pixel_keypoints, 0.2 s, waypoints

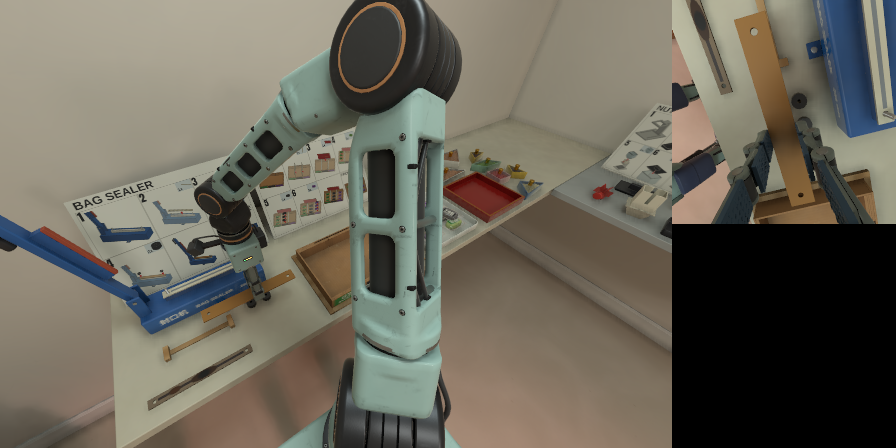R -197 152 666, 0 73 68, -54 -57 62, 31. Base. Camera 672, 0 -74 -68

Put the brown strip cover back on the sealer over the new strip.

R371509540387564549385556520 B500500500
